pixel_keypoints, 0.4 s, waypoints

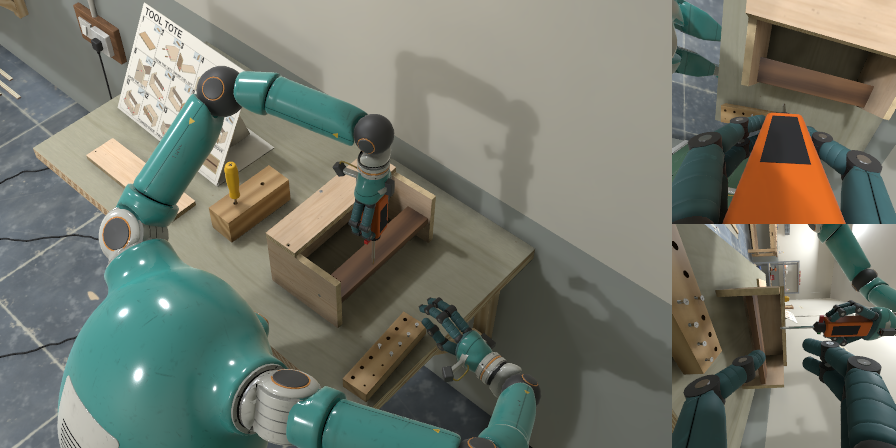R 184 181 1755, -67 -56 49, -3 -64 -77, 41, tips 0 -30 145, 12 28 147, -12 28 147. L 73 -3 1755, 2 66 75, 52 -65 55, 35, tips 0 26 145, 12 -26 146, -12 -26 146. Base. Camera 1605, -3 -65 -76

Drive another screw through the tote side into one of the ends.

R637693500591649501592621499t500500501i500500500m500500500 L535431499541486497530505502t500464483i500529490m500530489 B483523377
